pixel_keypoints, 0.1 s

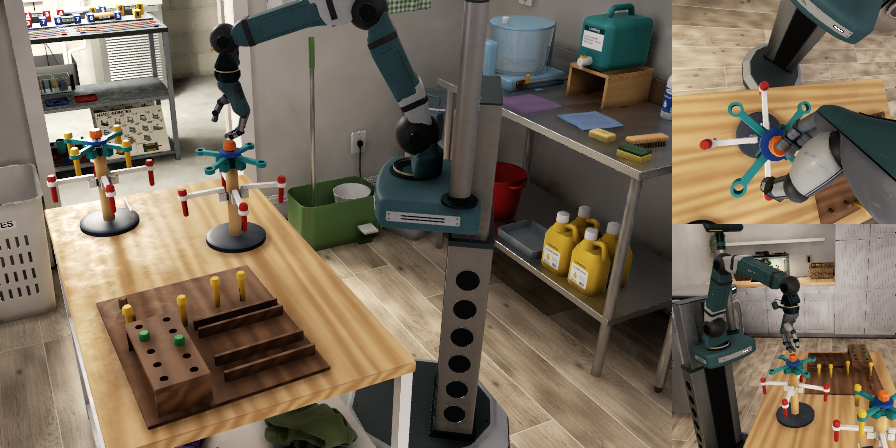R -298 -261 1910, -55 59 60, 72 70 -3, 40, tips 15 19 124, 21 74 125, 4 74 125. Base. Camera 978, 0 -89 -46

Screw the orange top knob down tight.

R410303505376340496396365501t500500500i500500500m500500500 B500500500
